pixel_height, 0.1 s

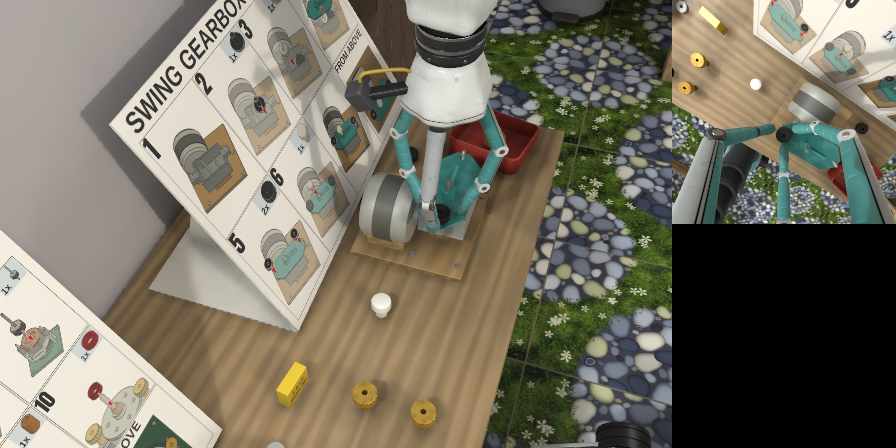R 75 554 509, 0 100 0, 31 0 95, 30, tips 0 -22 200, 19 11 200, -19 11 199. Camera 648, -5 75 66, 100 6 0

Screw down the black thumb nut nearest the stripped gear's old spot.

R437207094500429500499t500501500i500500500m500500500
